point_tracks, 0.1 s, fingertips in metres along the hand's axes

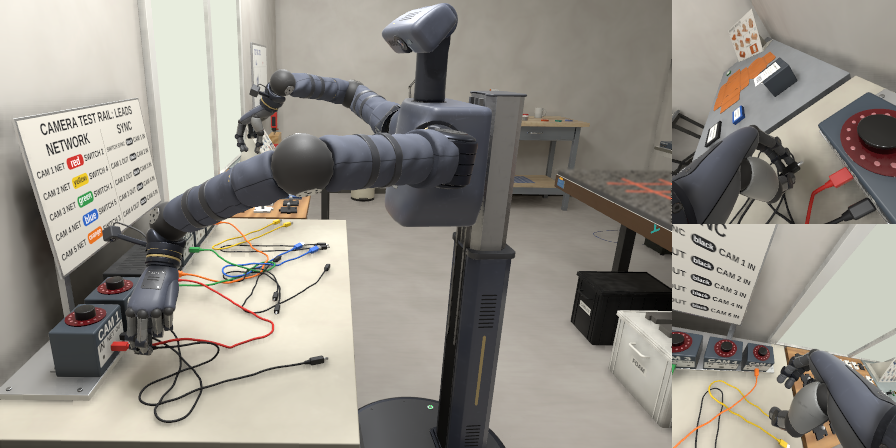R -259 -230 1485, -5 97 25, -86 -17 48, 34, tips 15 22 124, 23 71 125, 6 71 125, -10 40 66, -21 39 59. L -335 211 864, -8 95 31, -1 -32 95, 7, tips 15 -36 124, 24 -59 125, 6 -58 125, -10 -43 56, -22 -42 51. Base. Camera 544, 1 -95 -31
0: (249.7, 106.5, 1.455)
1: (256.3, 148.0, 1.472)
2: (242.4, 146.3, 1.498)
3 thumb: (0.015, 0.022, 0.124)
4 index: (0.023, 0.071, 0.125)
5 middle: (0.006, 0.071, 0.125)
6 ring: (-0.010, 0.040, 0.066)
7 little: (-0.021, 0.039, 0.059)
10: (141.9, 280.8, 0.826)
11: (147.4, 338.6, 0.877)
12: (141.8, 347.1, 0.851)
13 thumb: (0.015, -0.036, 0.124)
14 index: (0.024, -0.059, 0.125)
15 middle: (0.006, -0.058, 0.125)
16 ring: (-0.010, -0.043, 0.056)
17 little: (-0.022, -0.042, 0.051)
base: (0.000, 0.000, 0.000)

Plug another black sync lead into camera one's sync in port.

0: (249.6, 106.4, 1.455)
1: (256.1, 148.0, 1.473)
2: (242.4, 146.3, 1.498)
4 index: (0.024, 0.071, 0.125)
7 little: (-0.022, 0.039, 0.059)
10: (141.0, 282.0, 0.829)
11: (144.4, 341.5, 0.874)
12: (140.1, 347.5, 0.854)
13 thumb: (0.016, -0.052, 0.118)
14 index: (0.023, -0.051, 0.122)
15 middle: (0.005, -0.050, 0.121)
16 ring: (-0.011, -0.043, 0.056)
17 little: (-0.021, -0.041, 0.051)
